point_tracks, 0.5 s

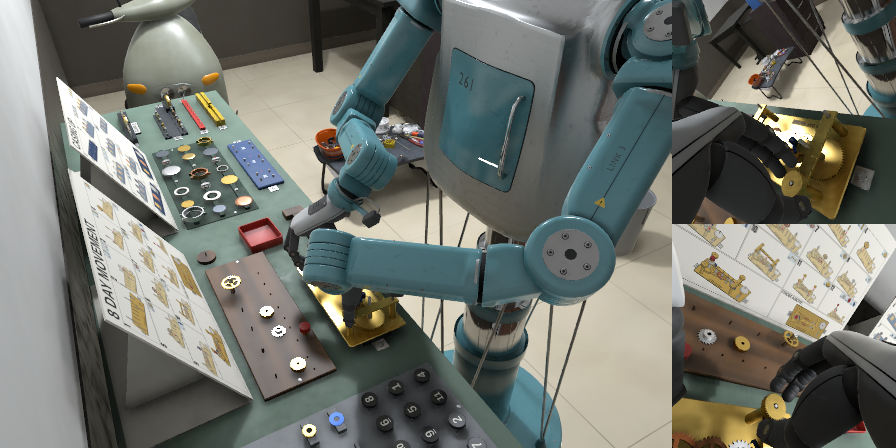R -40 69 988, 4 81 59, -100 1 6, 29, tips 15 25 124, 24 69 125, 6 69 125. L 24 143 883, 4 81 59, -7 59 -81, 30, tips 15 -24 124, 24 -70 125, 6 -69 125. Base. Camera 717, -4 -81 -59
0: (309.3, 206.6, 0.917)
1: (326.9, 259.9, 0.986)
2: (300.6, 259.9, 0.989)
3: (0.015, 0.025, 0.124)
4: (0.024, 0.069, 0.125)
5: (0.006, 0.069, 0.125)
10: (347.3, 252.9, 0.813)
11: (348.6, 319.9, 0.863)
12: (350.0, 298.3, 0.904)
13: (0.015, -0.024, 0.124)
14: (0.024, -0.070, 0.125)
15: (0.006, -0.069, 0.125)
base: (0.000, 0.000, 0.000)

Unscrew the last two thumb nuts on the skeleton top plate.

0: (308.9, 207.2, 0.917)
1: (326.5, 260.7, 0.986)
2: (300.4, 260.2, 0.990)
10: (346.5, 253.1, 0.813)
11: (335.5, 314.7, 0.874)
12: (361.2, 303.0, 0.894)
